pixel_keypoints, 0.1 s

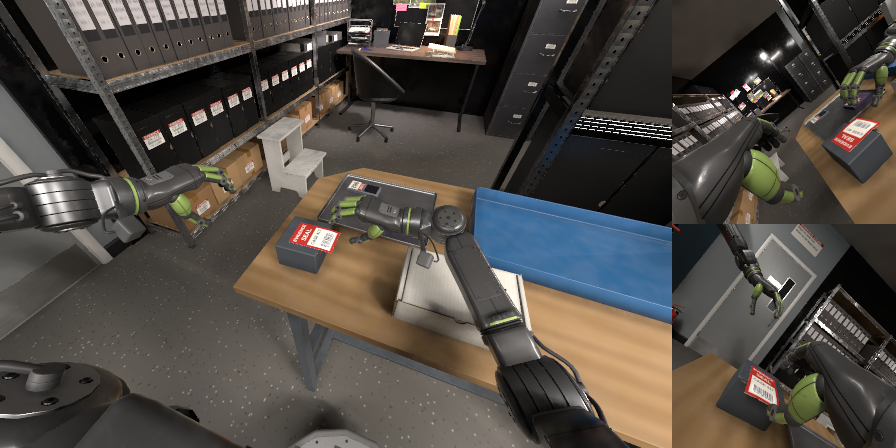R 19 14 602, -65 37 66, -68 -67 -30, 55, tips 15 12 125, 21 82 126, 4 82 125, -12 83 122, -28 84 109. L -245 -40 529, 28 35 89, -50 85 -18, 68, tips 15 -6 125, 21 -89 126, 4 -88 125, -12 -89 121, -27 -90 109. Base. Head 20 43. Camera 547, 0 -73 -68

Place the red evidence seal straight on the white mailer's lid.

R545480505517523503497496507t500500500m500500500r500500500l500500500 L331424499t500500500i500500500m500500500r500500500l500500500 B500500500 E500500
